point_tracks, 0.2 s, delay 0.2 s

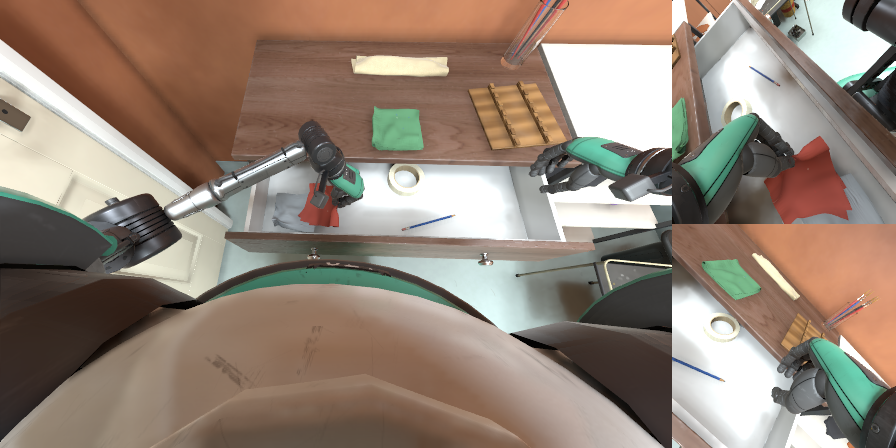R 428 -92 464, 0 28 96, -19 -94 28, 22, tips 15 28 124, 21 65 125, 4 65 125, -12 66 122, -27 68 109. L 9 -58 607, -29 31 91, -96 -15 -25, 0, tips 15 -38 126, 21 -51 126, 4 -51 125, -12 -47 122, -28 -49 109. Base. Head 6 66. Camera 642, -1 -33 -94
0: (609.9, 141.9, 0.349)
1: (546.1, 187.6, 0.458)
2: (537.0, 169.4, 0.470)
3: (0.015, 0.028, 0.124)
4: (0.021, 0.065, 0.125)
5: (0.004, 0.065, 0.125)
6: (-0.012, 0.066, 0.122)
7: (-0.027, 0.068, 0.109)
10: (354.3, 180.0, 0.498)
11: (334.7, 200.8, 0.605)
12: (341.7, 202.1, 0.610)
13: (0.015, -0.038, 0.126)
14: (0.021, -0.051, 0.126)
15: (0.004, -0.051, 0.125)
16: (-0.012, -0.047, 0.122)
17: (-0.028, -0.049, 0.109)
base: (0.000, 0.000, 0.000)
head: (0.099, 1.149)

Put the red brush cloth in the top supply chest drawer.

4: (0.021, 0.066, 0.125)
5: (0.004, 0.066, 0.125)
6: (-0.013, 0.065, 0.122)
10: (363.0, 184.7, 0.517)
11: (342.5, 204.0, 0.623)
12: (349.3, 205.2, 0.628)
13: (0.016, -0.054, 0.121)
14: (0.020, -0.045, 0.124)
15: (0.004, -0.049, 0.124)
